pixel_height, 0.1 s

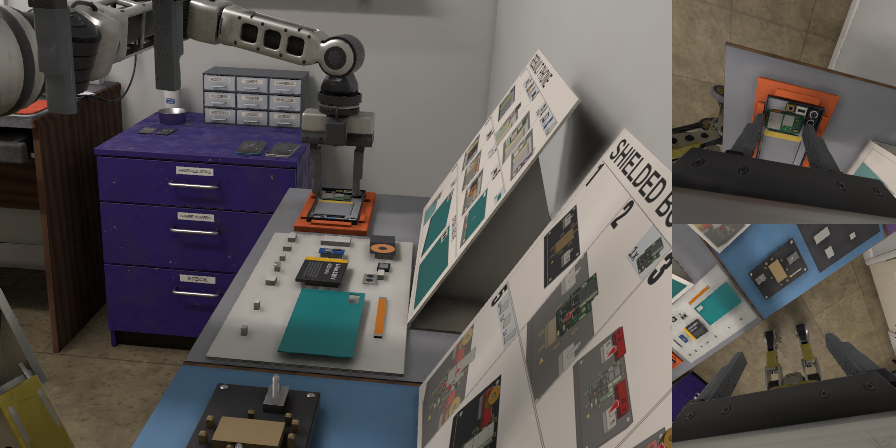R -166 109 617, 0 100 0, -45 0 -89, 110. L 13 367 1220, 0 100 -2, 99 0 -11, 54. Base. Camera 394, 1 33 94, 100 -3 0

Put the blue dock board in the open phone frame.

L335180037
